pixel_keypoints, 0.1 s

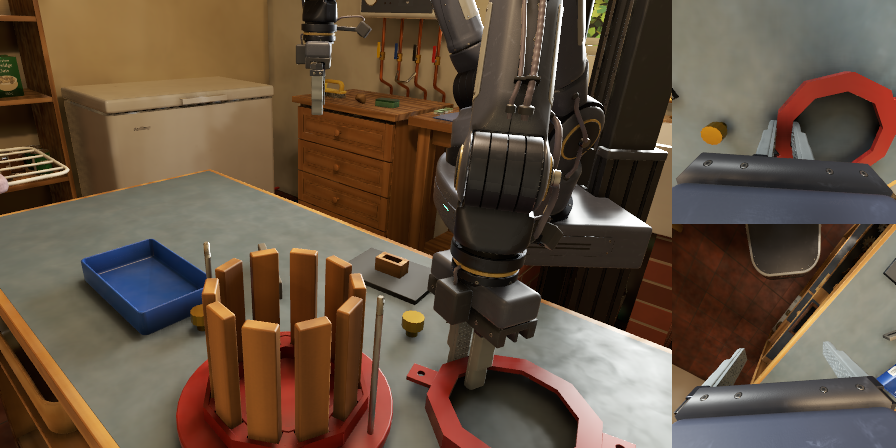R -36 -248 972, -3 92 40, -1 40 -92, 110. L 143 157 516, -3 91 40, 42 38 -83, 20. Base. Camera 1180, 3 -92 -40

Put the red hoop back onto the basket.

R482227500483312500480327500 L648530475640693483622668469 B500500500
